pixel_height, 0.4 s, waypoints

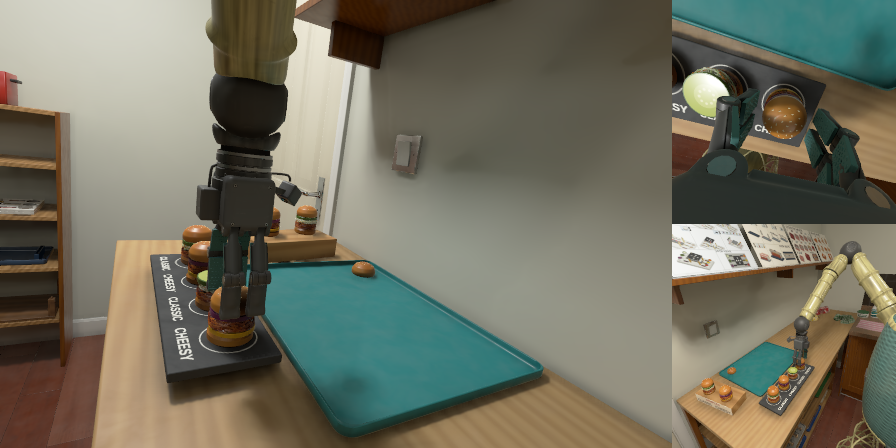R -102 192 426, 0 100 0, 48 0 -88, 71. Base. Camera 285, 3 21 98, 99 -14 0

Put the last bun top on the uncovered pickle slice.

R254258128 B500500500
